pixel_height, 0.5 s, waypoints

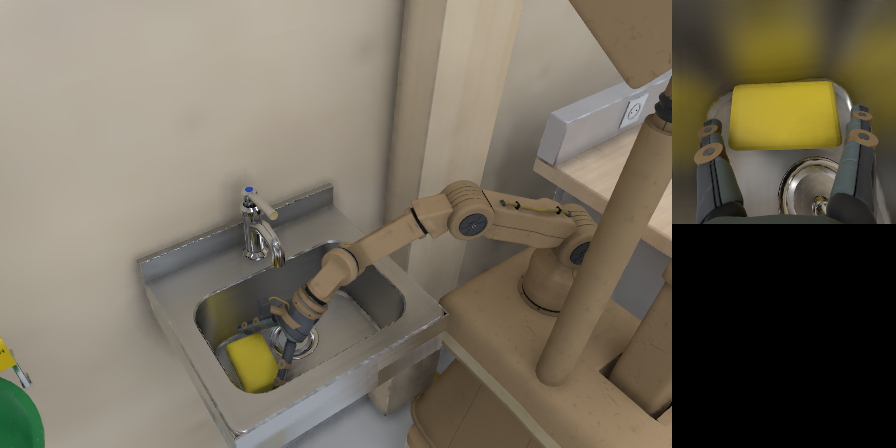R -118 816 567, -63 70 -33, -47 0 88, 106, tips 0 -71 118, 10 71 120, -10 71 120. Camera 852, 1 66 75, 100 -2 0

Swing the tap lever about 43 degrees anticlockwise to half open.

R264335097501509499500i500500500m500500500
